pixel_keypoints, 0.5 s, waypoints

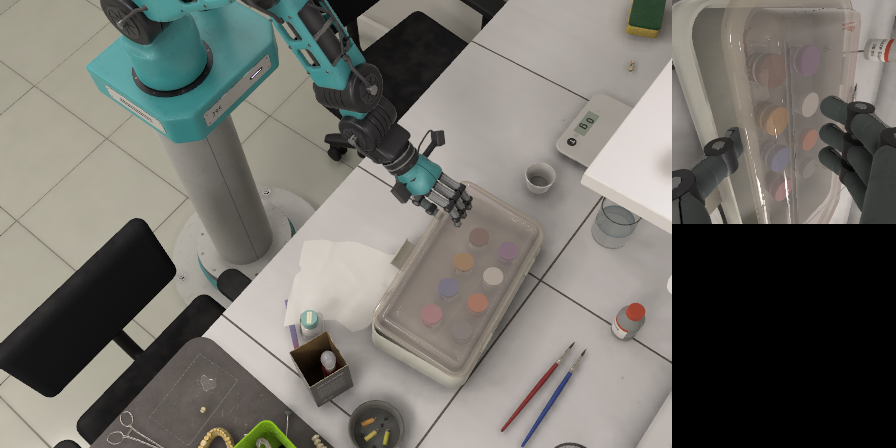R 196 -20 1280, 64 65 41, 55 -1 -83, 46, tips 0 -31 122, 19 30 123, 0 30 123, -19 30 123. Camera 1231, -9 -48 -87

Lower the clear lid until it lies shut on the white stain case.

R567416508597485506621484510t500500500i500500500m500500500r500500500
